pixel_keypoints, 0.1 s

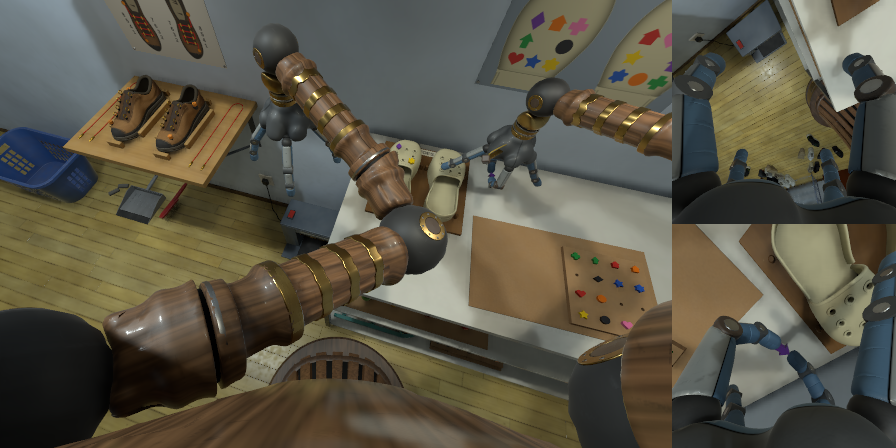R 475 -146 909, 0 49 87, 22 -85 48, 20, tips 0 -20 163, 141 0 162, 0 20 163, -135 0 167. L -107 -179 782, 0 48 87, 100 3 -2, 195, tips 0 110 179, 110 0 179, 0 -110 179, -110 0 179. Base. Camera 856, 0 -48 -88

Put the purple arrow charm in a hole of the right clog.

R655372521637420522638409516t500501499i500500500m500499499r495500495 L452345500 B500500500
